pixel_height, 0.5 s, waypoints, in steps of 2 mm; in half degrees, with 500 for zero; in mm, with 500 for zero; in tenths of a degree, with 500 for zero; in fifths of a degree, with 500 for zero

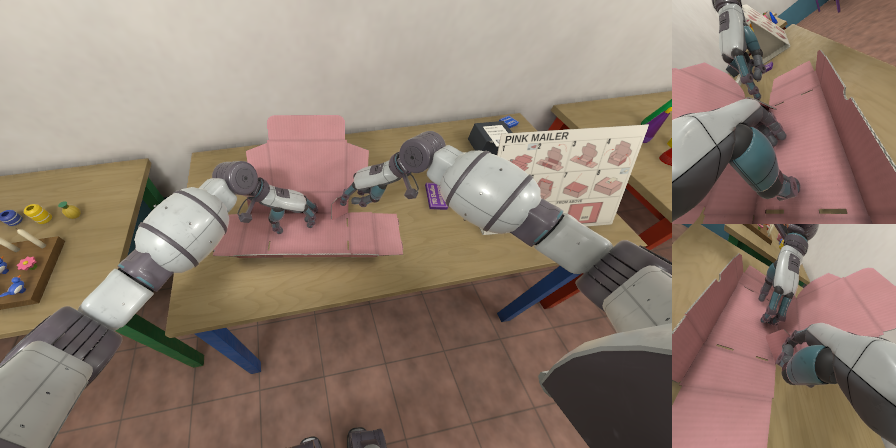R 100 678 571, 7 99 9, -95 3 32, 0, tips 44 96 117, 40 134 150, 7 50 80. L -129 729 523, 0 100 1, -95 0 -31, 72, tips 21 -12 153, 29 -105 154, 6 -103 154. Base. Head -9 54. Camera 1532, 0 81 59, 100 0 0

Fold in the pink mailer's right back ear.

R362202425499500499500t500500501i500504499m500500500 L293228393499500501499t501499500i500502500m500500501 B500500500
